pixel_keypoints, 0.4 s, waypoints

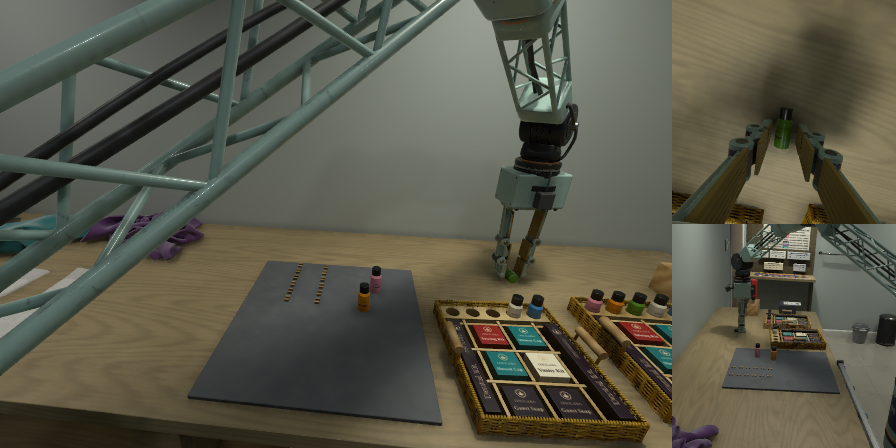R 433 103 825, -2 92 38, 100 0 6, 38. Base. Camera 442, 2 -92 -39

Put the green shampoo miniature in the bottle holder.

R684495501661562501684562501 B500500500
